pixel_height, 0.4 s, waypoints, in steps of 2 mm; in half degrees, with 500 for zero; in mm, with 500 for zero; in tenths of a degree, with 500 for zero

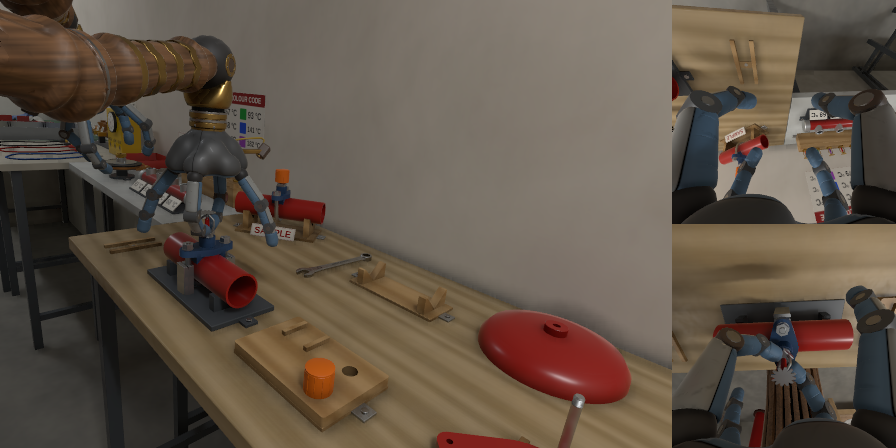R -207 242 689, 0 100 0, -6 0 -100, 14, tips 0 -17 162, 116 0 177, 0 17 163, -115 0 177. L -482 152 925, 18 91 38, -98 19 0, 110, tips 0 65 179, 64 0 179, 0 -65 179, -65 0 178. Base. Camera 1238, 3 29 96, 100 -9 0

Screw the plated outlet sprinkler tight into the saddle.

R206231498500500500501t500499500i500500500m500501500r500500500 L116151543500500500501t500500500i500500500m500500500r500500500 B500500500
